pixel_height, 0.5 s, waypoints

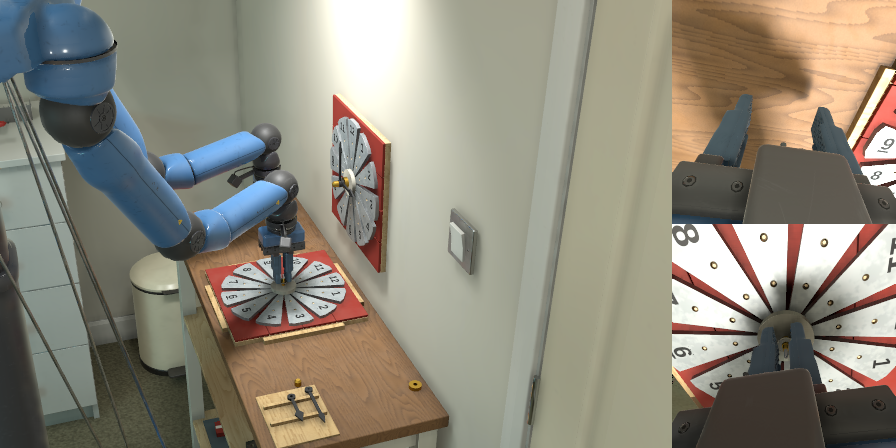R -111 1052 1706, 0 100 0, 94 0 33, 15. L -159 1044 1956, 0 100 0, 33 0 -94, 59. Base. Camera 1106, 0 47 88, 100 -1 0

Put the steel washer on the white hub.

R281278045500500500493 L267220061 B500500500
